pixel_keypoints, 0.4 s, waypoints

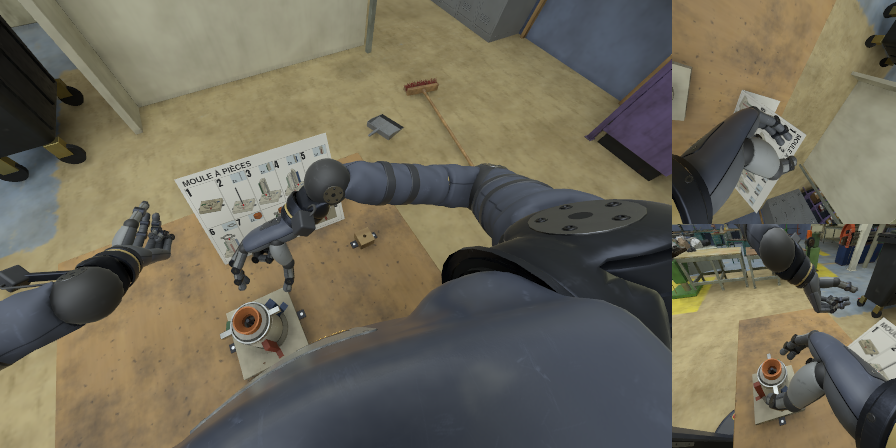R -130 109 479, -6 90 42, -100 -9 4, 65, tips 15 7 124, 24 87 125, 6 87 125, -10 40 66, -21 39 60. L -381 -21 526, -7 -85 51, 25 -51 -82, 24, tips 15 -27 125, 24 -66 126, 7 -66 125, -10 -40 66, -22 -39 60. Base. Head -26 62. Camera 801, 0 -47 -88

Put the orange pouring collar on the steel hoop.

done
